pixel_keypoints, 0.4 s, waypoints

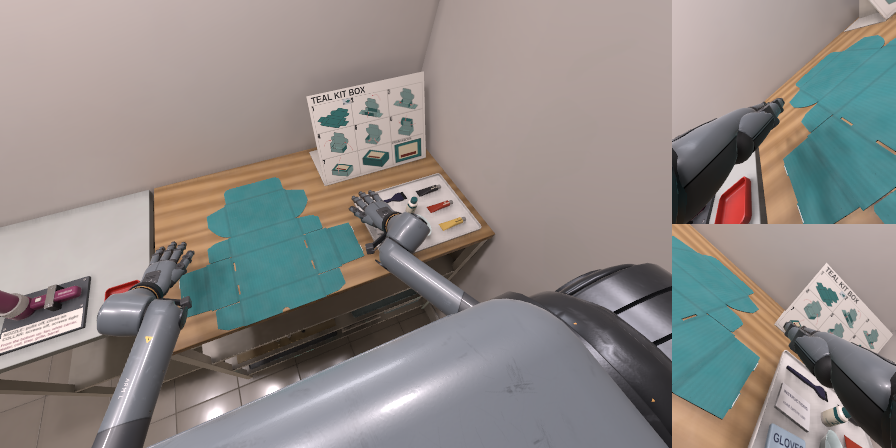R 104 8 817, -3 40 92, -36 -86 36, 28, tips 58 103 74, 33 143 96, 6 153 102, -22 144 97. L -405 154 723, -4 42 90, 27 88 -40, 29, tips 58 -103 74, 33 -143 96, 6 -153 102, -22 -144 97. Base. Camera 1613, 0 -55 -84

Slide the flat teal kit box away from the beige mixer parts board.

R506481495507522491498498495t500500500i499500500r501499500 L322567500347600498346570502t500500500i499500500m500500500r500500499 B500500500
